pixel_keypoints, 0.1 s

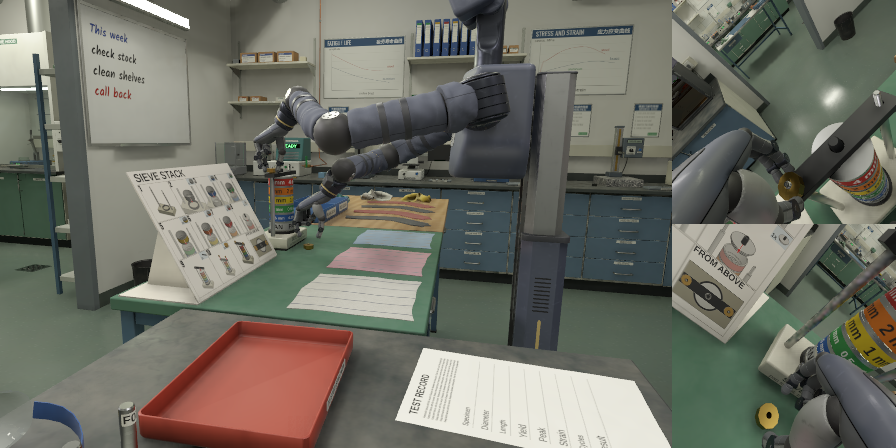R -83 29 1408, -1 98 17, -97 -5 25, 30, tips 15 16 124, 15 78 125, 6 44 75, -10 40 66, -21 39 59. L -194 -168 1376, -1 98 18, 89 9 -44, 23, tips 18 -27 124, 23 -66 125, 6 -63 125, -10 -43 56, -22 -42 51. Base. Camera 1150, 1 -98 -18

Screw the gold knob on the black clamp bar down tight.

R472457501479515501466514500t500502500i500498500m500500499r499500500l500500500 L434354500443416499428415502t500502500i500498500m500498500r500500500l500500500 B500500500
